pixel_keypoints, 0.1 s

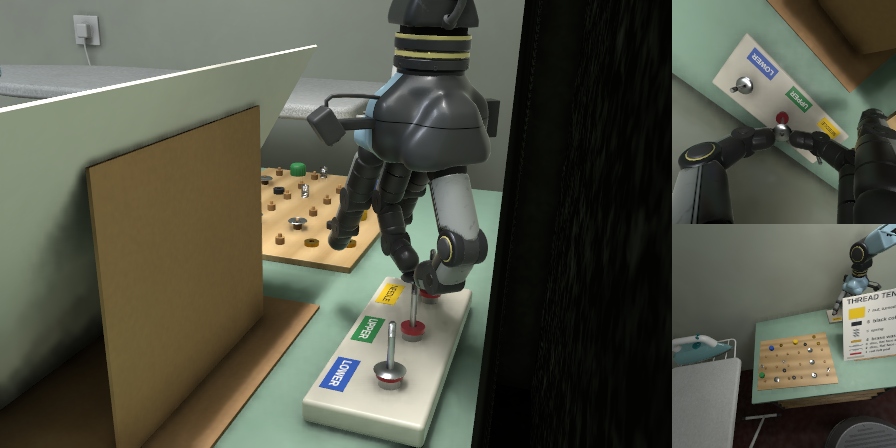R 70 44 573, -3 94 33, -37 -32 88, 16, tips 0 -23 158, 30 108 170, 0 16 160, -30 105 170. Camera 1077, 2 -94 -34

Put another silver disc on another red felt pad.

R588377501584583512573570490t500502499i500505496m500495498r500500500
